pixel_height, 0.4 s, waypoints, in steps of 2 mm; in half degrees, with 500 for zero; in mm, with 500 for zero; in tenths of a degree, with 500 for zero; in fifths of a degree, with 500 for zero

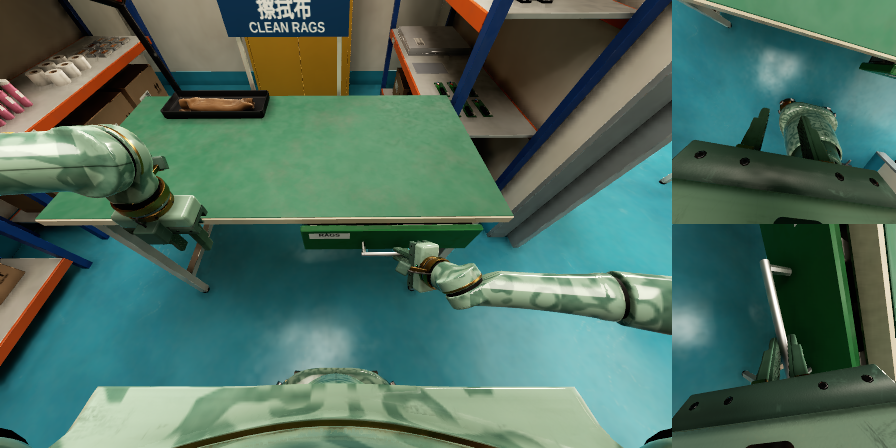R 173 558 276, -33 68 66, 0 -70 72, 11. L -281 389 215, 0 100 1, 100 0 2, 41. Base. Head 0 56. Camera 1262, 0 83 56, 100 0 0

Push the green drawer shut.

R398248352502503500489 L193242436500500500500 B500500500
